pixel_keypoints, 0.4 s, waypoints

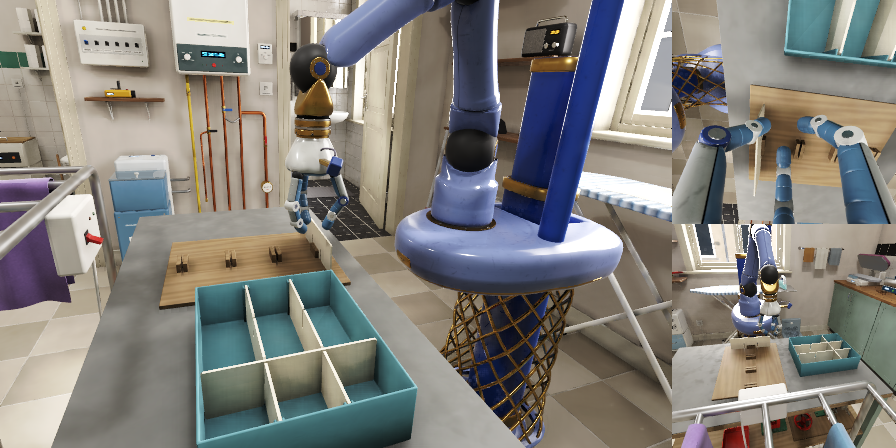R -43 -5 679, -3 94 33, -100 -6 7, 36, tips 0 -26 147, 23 13 147, -23 13 147. Base. Camera 353, 3 -94 -34

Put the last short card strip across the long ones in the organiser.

R479389640489476646466478623t500500500i500500500m500500500 B500500500
